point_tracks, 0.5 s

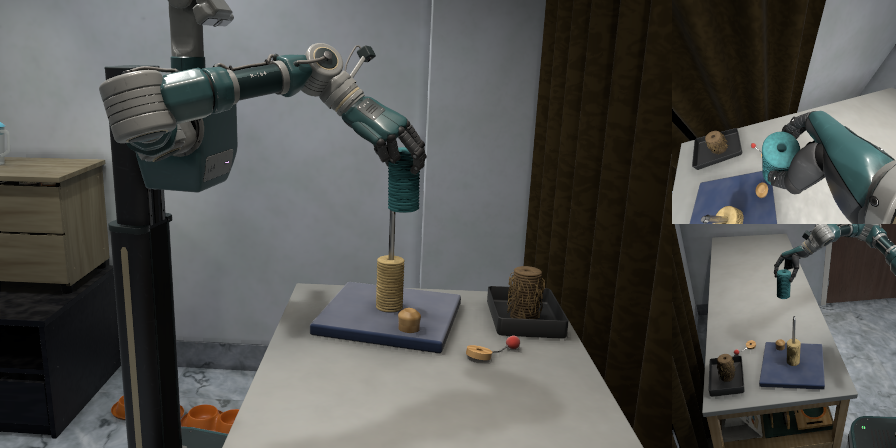R 121 -112 1215, 36 75 55, 68 19 -71, 50, tips 15 14 124, 23 79 126, 6 78 125, -10 43 56, -22 42 51. Base. Camera 574, 1 -97 -26
0: (380.2, 104.4, 1.149)
1: (387.8, 158.6, 1.240)
2: (416.9, 163.3, 1.190)
3: (0.015, 0.014, 0.124)
4: (0.023, 0.079, 0.126)
5: (0.006, 0.078, 0.125)
6: (-0.010, 0.043, 0.056)
7: (-0.022, 0.042, 0.051)
base: (0.000, 0.000, 0.000)

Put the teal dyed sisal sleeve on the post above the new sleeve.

0: (373.2, 95.5, 1.264)
1: (382.7, 146.1, 1.350)
2: (403.9, 149.0, 1.311)
3: (0.017, 0.041, 0.119)
4: (0.022, 0.065, 0.124)
5: (0.006, 0.064, 0.122)
6: (-0.010, 0.042, 0.057)
7: (-0.021, 0.042, 0.051)
